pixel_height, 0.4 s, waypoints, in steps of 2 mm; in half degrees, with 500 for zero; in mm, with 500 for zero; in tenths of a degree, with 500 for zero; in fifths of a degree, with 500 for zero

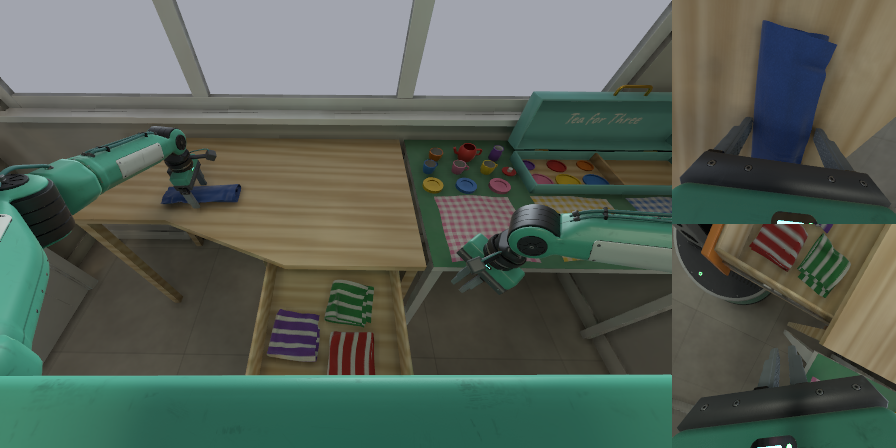R 287 570 270, -23 97 0, -60 -14 79, 13. L -451 637 623, 0 100 5, 5 5 -100, 90. Base. Head 0 52. Camera 1401, 0 79 61, 100 0 0

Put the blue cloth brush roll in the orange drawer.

L199192381500500500493
